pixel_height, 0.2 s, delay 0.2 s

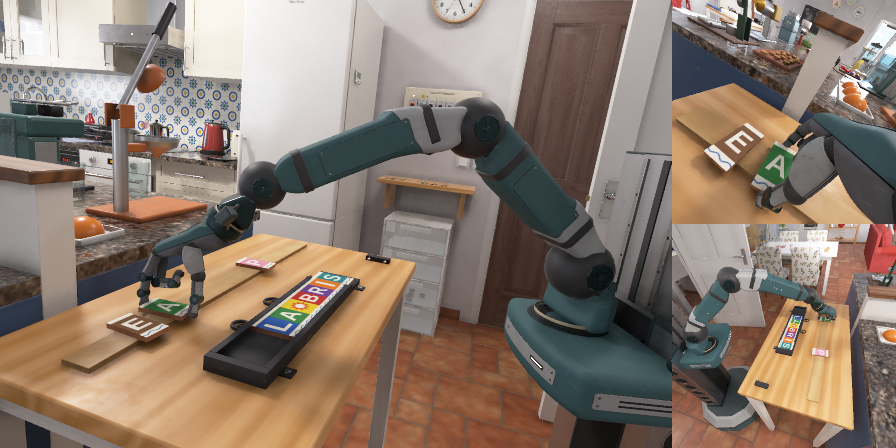R -235 288 611, -8 95 -31, -97 0 25, 48, tips 15 2 125, 15 88 126, 6 44 72. Camera 308, 2 22 98, 100 -10 0

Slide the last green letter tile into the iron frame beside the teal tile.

R174285047500500500485t500510501i501490500m500500495
